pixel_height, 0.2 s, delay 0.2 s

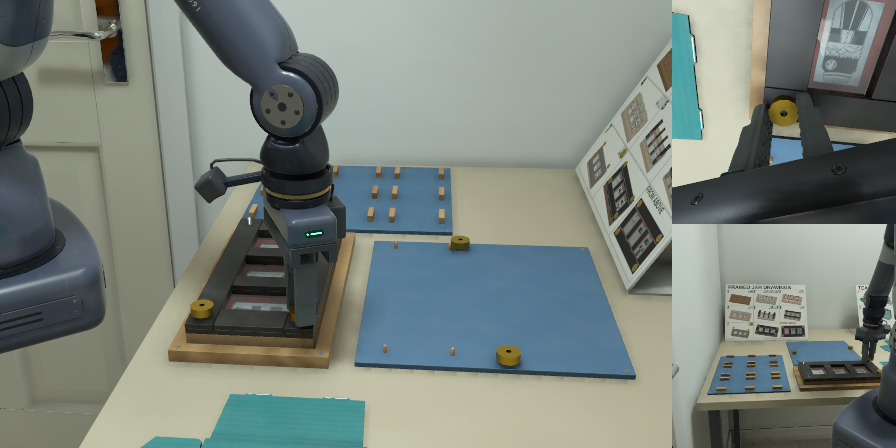R -43 432 781, -1 100 0, -30 0 95, 24. Base. Camera 480, -1 40 92, 100 2 0

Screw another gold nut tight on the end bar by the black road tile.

R300305048500501500515 B500500500
